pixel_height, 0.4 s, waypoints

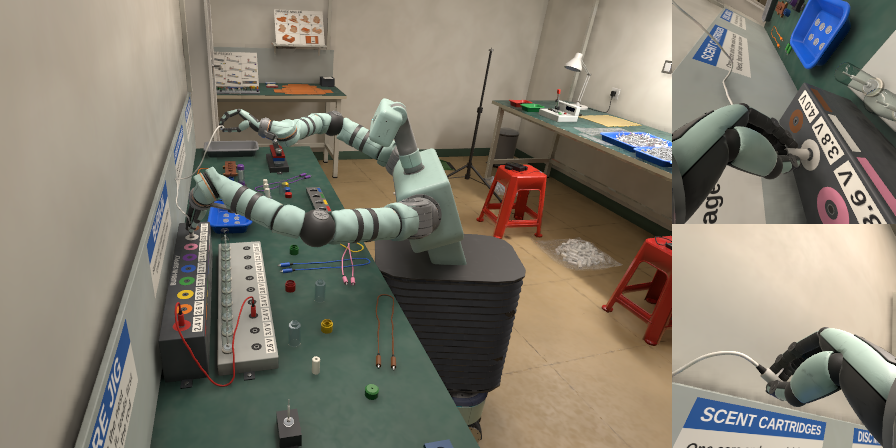R -343 394 1452, -89 38 -23, -44 -84 31, 7, tips 13 29 104, 20 48 105, 5 49 105. L -378 602 1136, -33 94 -10, 40 5 -92, 4, tips 12 -32 104, 20 -49 105, 6 -47 105. Base. Camera 747, 2 45 89, 100 -5 0

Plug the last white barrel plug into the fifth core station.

R223126353500500500493t502515495i498493498m500494497 L191229139494500510496t504484494i499507497m500506497 B500500500
